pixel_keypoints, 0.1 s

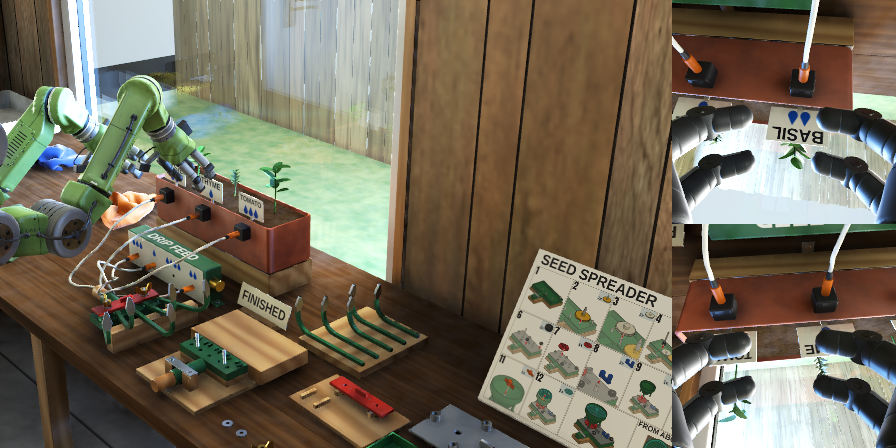R -306 -97 2016, 32 61 72, -70 -36 62, 41, tips 18 -29 130, 18 29 130, -18 29 130, -18 -29 130. L -458 -128 2150, 57 50 65, -65 -21 73, 41, tips 18 29 131, 18 -29 131, -18 -29 130, -18 29 131. Base. Camera 1798, 2 -92 -40

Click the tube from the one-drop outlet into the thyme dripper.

R335390487373441491357428489t500500500i500501500m500500500r500500500 L265373500297413499308419501t500500500i500500500m500500500r500501500 B500500500
